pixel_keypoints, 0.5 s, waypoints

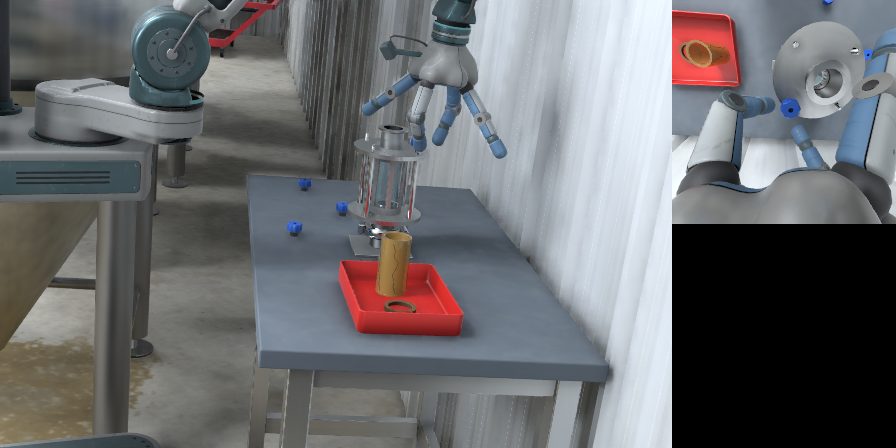R 153 -140 1647, -16 92 35, 56 -21 80, 39, tips 0 -29 158, 124 0 138, 0 29 157, -123 0 139. Camera 577, 10 -95 -31

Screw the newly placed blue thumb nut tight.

R598260515571367516593360516t500500500i500500499m500499500r500500499
